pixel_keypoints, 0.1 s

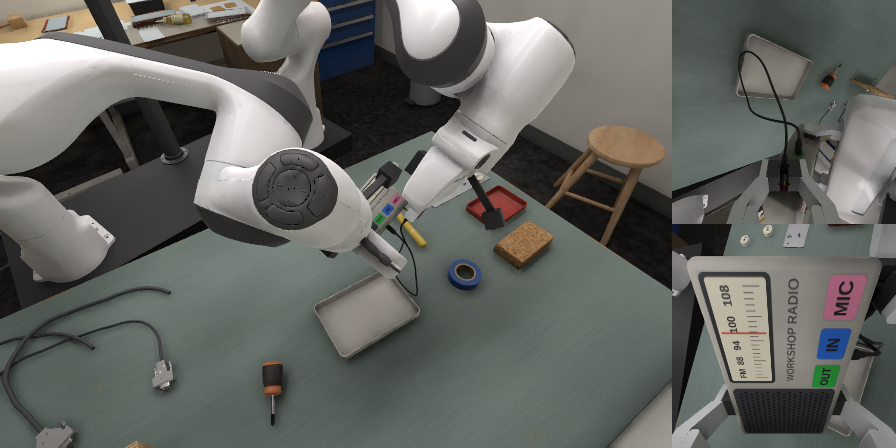R 30 8 553, 24 13 96, 72 64 -26, 70. L 127 -19 539, -50 73 46, -50 19 -85, 7. Camera 1399, -5 -66 -75

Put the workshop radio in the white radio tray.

R500492495501483494536532498 L624383504571478509575475499
